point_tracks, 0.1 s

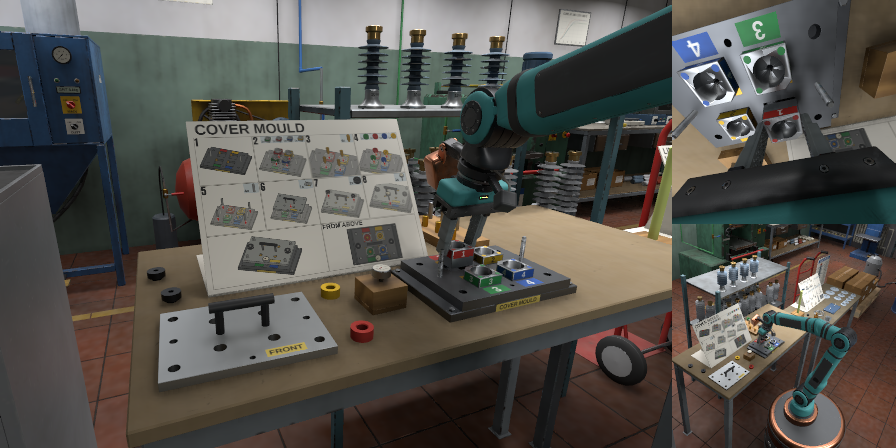R 208 37 722, -11 85 52, -92 11 -38, 46. Base. Camera 315, 1 -95 -30
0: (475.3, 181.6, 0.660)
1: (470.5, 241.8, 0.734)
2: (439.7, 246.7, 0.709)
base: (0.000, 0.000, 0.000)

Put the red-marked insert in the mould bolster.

0: (475.4, 182.1, 0.661)
1: (468.4, 242.5, 0.733)
2: (442.2, 246.7, 0.712)
